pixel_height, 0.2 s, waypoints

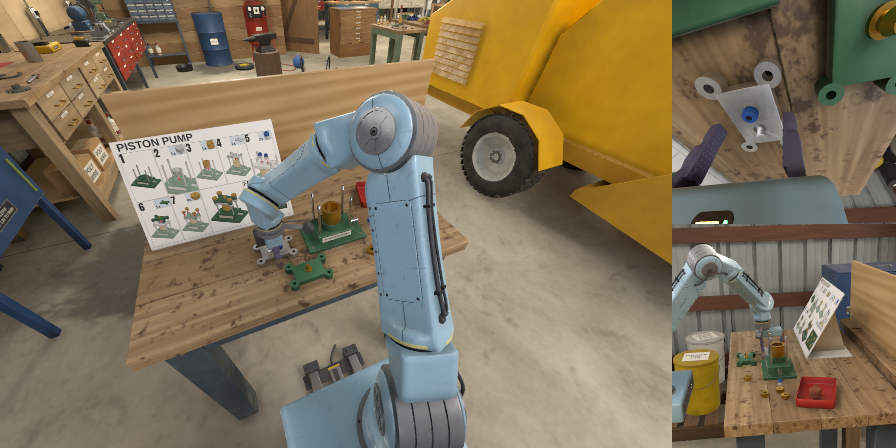R -160 544 457, 0 100 1, 38 0 -92, 70. Base. Camera 573, 0 69 73, 100 0 0

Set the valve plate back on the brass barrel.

R276255017500500500500 B501500500
